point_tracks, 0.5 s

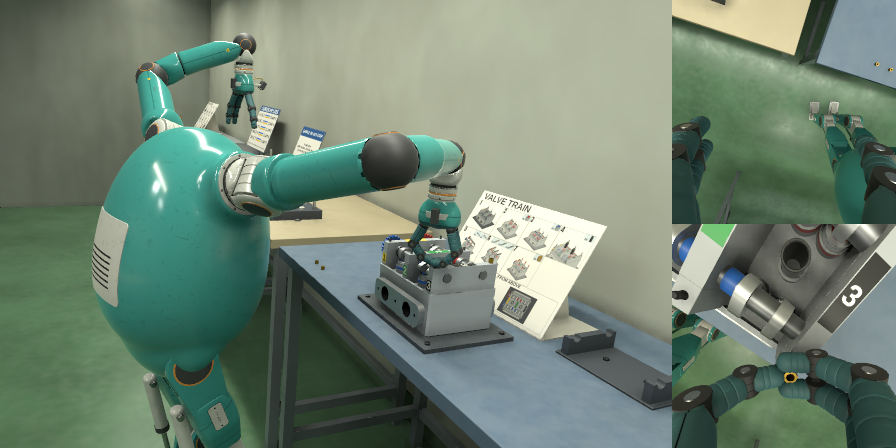R 210 90 1224, -8 97 24, 89 17 -41, 0, tips 0 -8 129, 12 3 129, -12 3 129. L -298 -326 1815, -7 97 24, 61 23 -76, 126, tips 0 75 145, 12 -74 147, -12 -74 147. Base. Camera 1400, 7 -97 -24
0: (439.2, 210.8, 1.195)
1: (428.0, 264.1, 1.228)
2: (437.0, 266.0, 1.219)
3: (0.000, -0.008, 0.129)
4: (0.012, 0.003, 0.129)
5: (-0.012, 0.003, 0.129)
10: (242.6, 82.0, 1.786)
11: (252.9, 123.0, 1.760)
12: (230.7, 118.5, 1.870)
13: (0.000, 0.075, 0.145)
14: (0.012, -0.074, 0.147)
15: (-0.012, -0.074, 0.147)
base: (0.000, 0.000, 0.000)

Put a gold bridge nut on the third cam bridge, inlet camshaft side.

0: (441.6, 210.6, 1.196)
1: (433.8, 263.3, 1.235)
2: (436.1, 266.3, 1.215)
3: (0.000, -0.004, 0.127)
4: (0.012, 0.001, 0.128)
5: (-0.012, 0.001, 0.128)
10: (242.7, 82.1, 1.786)
11: (253.1, 123.0, 1.759)
12: (230.8, 118.6, 1.870)
